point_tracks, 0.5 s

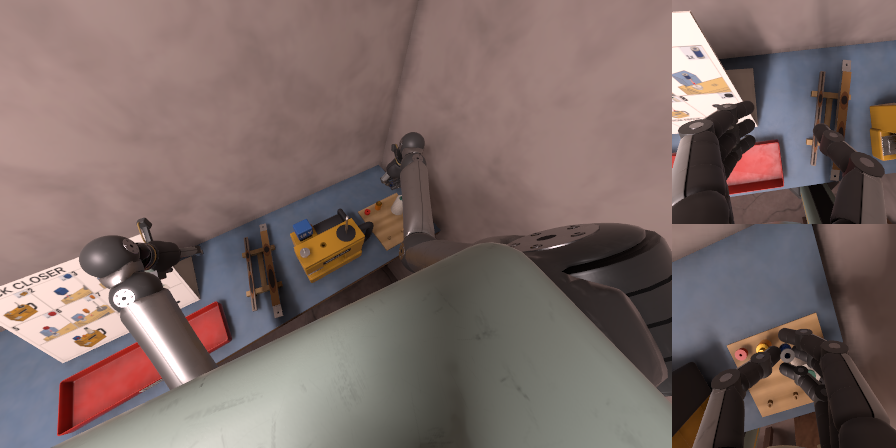R 228 -171 924, -5 33 94, 97 -21 12, 11, tips 0 -12 144, 23 3 144, 0 16 147, -23 0 145. L -435 94 632, -13 15 98, 94 -28 17, 68, tips 0 44 145, 23 -42 147, 0 -42 147, -23 -42 147. Base. Camera 841, 0 -52 -85
0: (399.4, 164.9, 0.811)
1: (386.7, 182.3, 0.922)
2: (393.7, 180.9, 0.926)
3: (0.000, -0.012, 0.144)
4: (0.023, 0.003, 0.144)
5: (0.000, 0.016, 0.147)
6: (-0.023, 0.000, 0.145)
10: (152.5, 256.1, 0.515)
11: (197.4, 251.6, 0.640)
12: (164.2, 261.2, 0.625)
13: (0.000, 0.044, 0.145)
14: (0.023, -0.042, 0.147)
15: (0.000, -0.042, 0.147)
16: (-0.023, -0.042, 0.147)
base: (0.000, 0.000, 0.000)

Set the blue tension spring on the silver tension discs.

0: (374.2, 169.5, 0.730)
1: (363.8, 188.1, 0.841)
2: (368.4, 186.2, 0.845)
3: (0.000, -0.006, 0.142)
5: (0.000, 0.007, 0.144)
6: (-0.023, 0.000, 0.144)
10: (152.2, 256.3, 0.515)
11: (197.2, 251.7, 0.640)
12: (163.9, 261.4, 0.625)
13: (0.000, 0.045, 0.145)
